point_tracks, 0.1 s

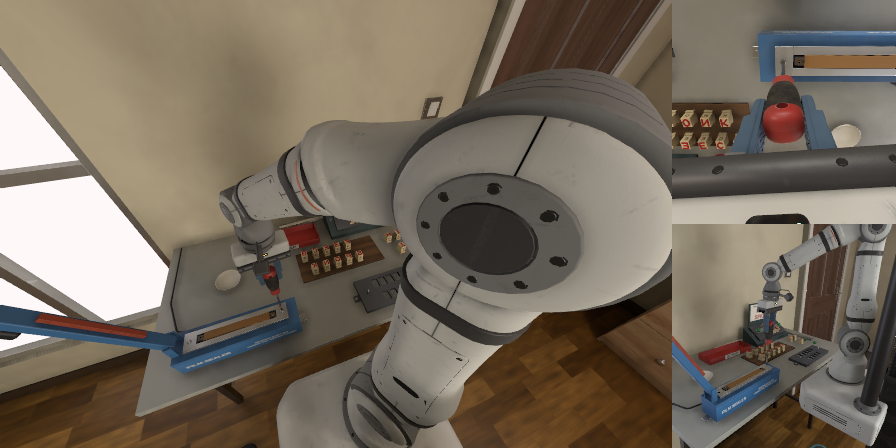R -160 128 545, -1 74 68, -90 28 -32, 31. Base. Camera 724, 0 -74 -67
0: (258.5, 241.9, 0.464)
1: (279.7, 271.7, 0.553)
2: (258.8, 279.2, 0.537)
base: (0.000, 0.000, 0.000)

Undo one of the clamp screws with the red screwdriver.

0: (258.4, 241.1, 0.465)
1: (273.5, 274.9, 0.546)
2: (265.4, 274.6, 0.546)
